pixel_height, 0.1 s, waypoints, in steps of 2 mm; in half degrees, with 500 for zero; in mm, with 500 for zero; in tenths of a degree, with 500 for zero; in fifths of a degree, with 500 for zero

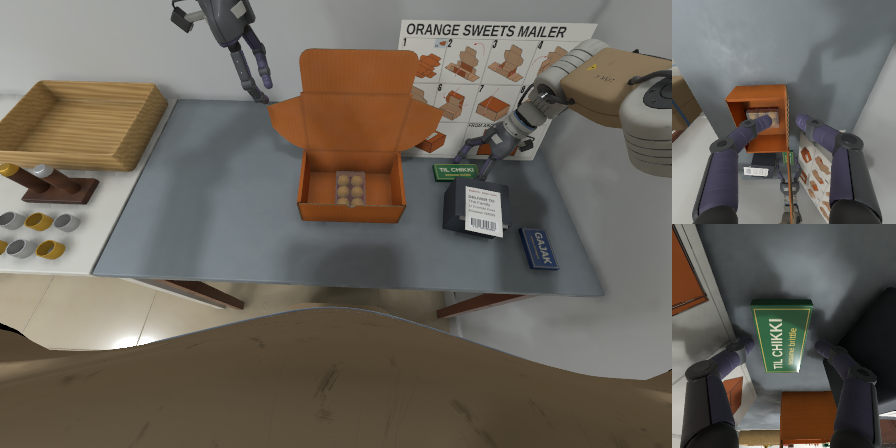R 339 521 421, -34 94 -2, -3 -3 -100, 71, tips 0 -43 146, 0 45 147. L -135 294 434, 21 98 -1, 3 0 100, 27, tips 0 22 146, 0 -22 147. Base. Head 3 63. Camera 1338, 0 89 45, 100 0 0

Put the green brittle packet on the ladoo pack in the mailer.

R460171408499500500491t500504501i500495500 L264087522500499500499i500500500 B500500500
